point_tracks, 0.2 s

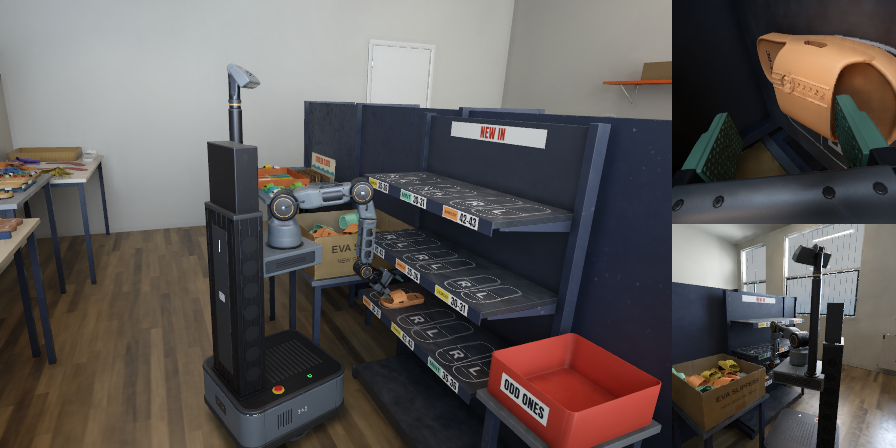R 256 282 1935, 75 48 46, -55 84 2, 83. Base. Camera 1375, 3 -96 -27
0: (373.5, 274.8, 1.879)
1: (398.9, 276.6, 1.934)
2: (386.1, 295.9, 1.936)
base: (0.000, 0.000, 0.000)

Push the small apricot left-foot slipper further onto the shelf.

0: (369.4, 274.5, 1.870)
1: (395.0, 276.3, 1.925)
2: (382.2, 295.7, 1.927)
